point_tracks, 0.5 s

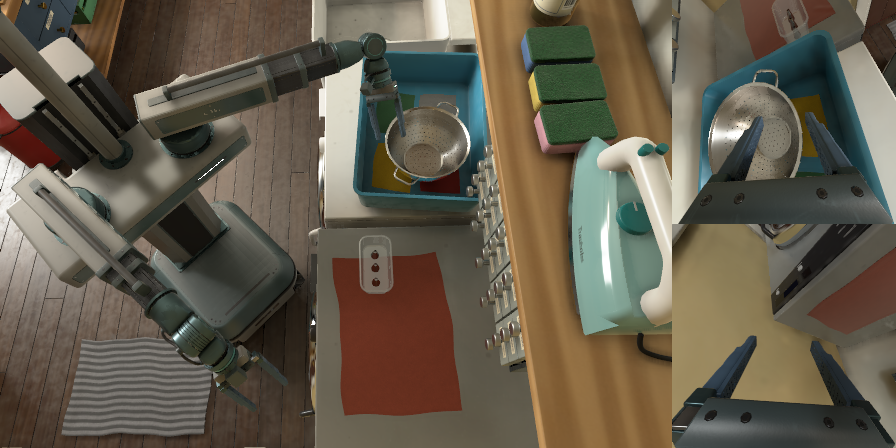R -156 383 1052, 54 67 51, 77 -63 2, 80. L 152 -252 1297, 25 86 45, -89 3 46, 62. Camera 1273, -6 -39 -92
0: (231.6, 364.9, 0.990)
1: (248.9, 406.4, 1.051)
2: (283.3, 378.1, 1.053)
10: (380.3, 90.4, 1.243)
11: (375.7, 134.4, 1.316)
12: (403.4, 131.1, 1.279)

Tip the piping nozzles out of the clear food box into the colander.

0: (231.4, 365.1, 0.988)
1: (248.6, 406.4, 1.049)
2: (283.1, 378.1, 1.051)
10: (380.2, 91.1, 1.239)
11: (375.6, 135.1, 1.312)
12: (403.3, 131.8, 1.275)
